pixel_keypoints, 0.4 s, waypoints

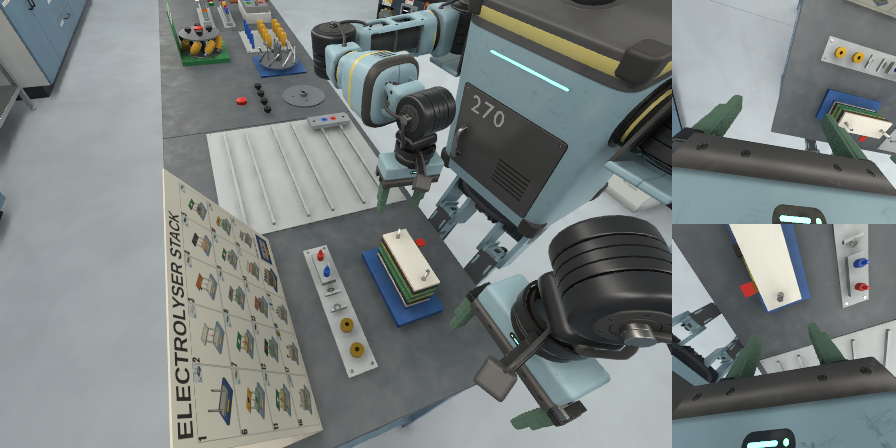R 131 -41 654, -6 65 76, -97 14 -19, 65. L 188 174 382, -6 64 76, -36 -73 59, 110. Base. Camera 619, 6 -64 -76

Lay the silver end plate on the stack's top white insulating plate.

R545351680554420640520411674 L707653498 B500500500
